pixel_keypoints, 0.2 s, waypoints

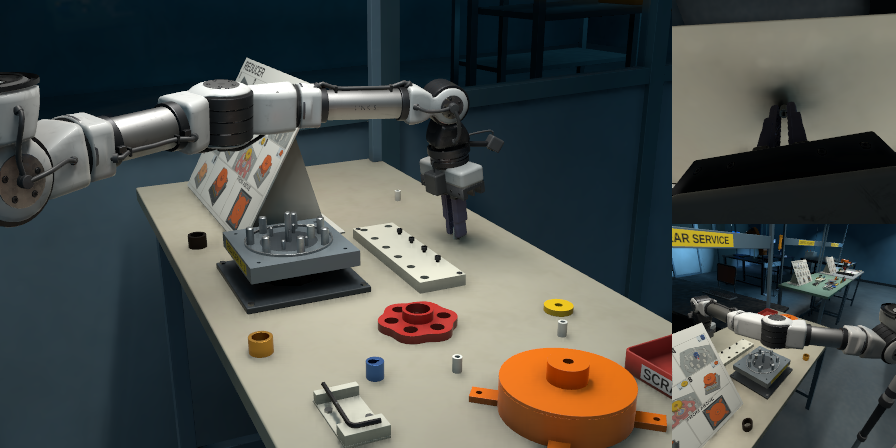R 206 6 1386, 15 90 40, 53 27 -80, 11. Base. Camera 490, -3 -94 -33

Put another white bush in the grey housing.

R588382469592480468601486471 B500500500
